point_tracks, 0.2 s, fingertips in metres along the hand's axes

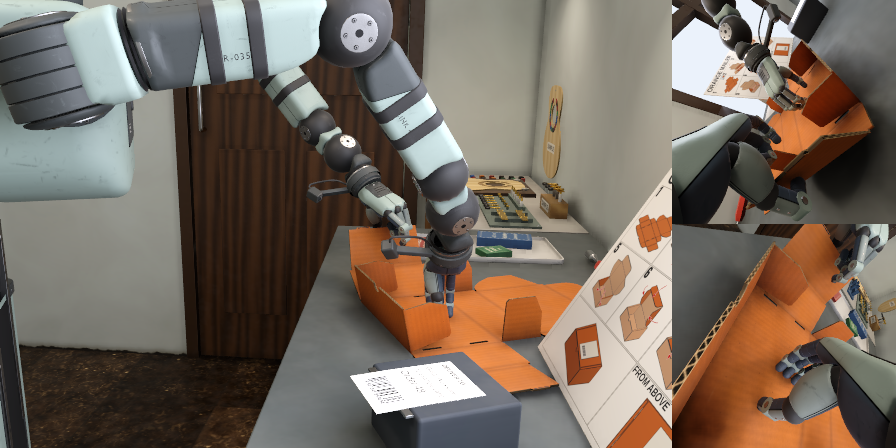R 150 140 967, 2 99 15, 7 -15 99, 36, tips 13 15 104, 18 63 105, 3 65 105, -10 65 102. L 101 40 1126, 29 94 17, -51 0 86, 31, tips 13 -9 91, 13 -69 92, 5 -36 62, -8 -34 55. Base. Camera 390, 1 -97 -25
0: (435.1, 237.5, 0.949)
1: (436.6, 321.7, 0.939)
2: (433.4, 310.8, 0.995)
3 thumb: (0.013, 0.015, 0.104)
4 index: (0.018, 0.063, 0.105)
5 middle: (0.003, 0.065, 0.105)
6 ring: (-0.010, 0.065, 0.102)
10: (374.0, 180.4, 1.105)
11: (384.5, 245.4, 1.148)
12: (401.6, 246.3, 1.104)
13 thumb: (0.013, -0.009, 0.091)
14 index: (0.013, -0.069, 0.092)
15 middle: (0.005, -0.036, 0.062)
16 ring: (-0.008, -0.034, 0.055)
base: (0.000, 0.000, 0.000)

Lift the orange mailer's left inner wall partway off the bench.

0: (434.3, 245.9, 0.951)
1: (435.6, 331.0, 0.935)
2: (432.1, 319.0, 0.998)
3 thumb: (0.013, 0.015, 0.105)
4 index: (0.017, 0.079, 0.105)
5 middle: (0.004, 0.064, 0.106)
10: (381.2, 172.3, 1.073)
11: (392.4, 239.7, 1.113)
12: (409.9, 240.0, 1.070)
13 thumb: (0.013, -0.010, 0.090)
14 index: (0.013, -0.070, 0.091)
15 middle: (0.005, -0.037, 0.063)
